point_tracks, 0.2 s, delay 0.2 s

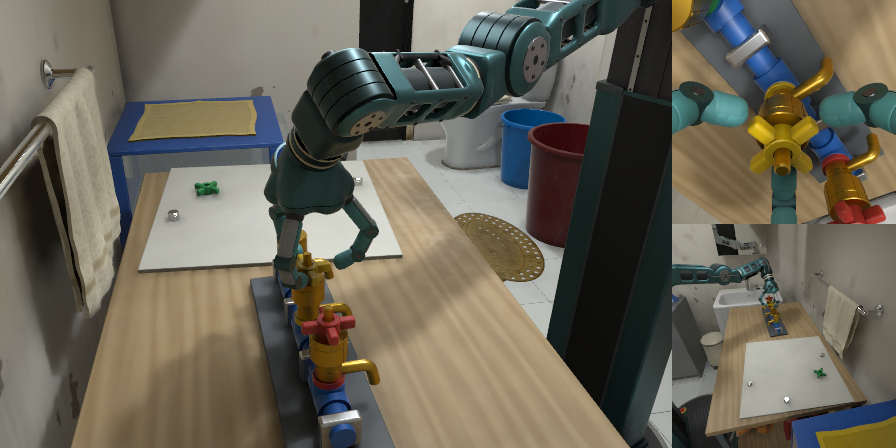R -28 54 726, 1 88 48, 62 37 -69, 51, tips 0 -34 138, 29 17 138, -30 17 140. Base. Camera 504, 0 -89 -46
0: (308.4, 176.6, 0.668)
1: (294.5, 255.8, 0.751)
2: (329.6, 281.1, 0.701)
3: (0.000, -0.034, 0.138)
4: (0.029, 0.017, 0.138)
5: (-0.030, 0.017, 0.140)
base: (0.000, 0.000, 0.000)

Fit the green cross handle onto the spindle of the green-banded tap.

0: (307.6, 151.4, 0.654)
1: (293.3, 234.8, 0.737)
2: (329.6, 259.4, 0.687)
3: (0.000, -0.034, 0.139)
4: (0.029, 0.017, 0.139)
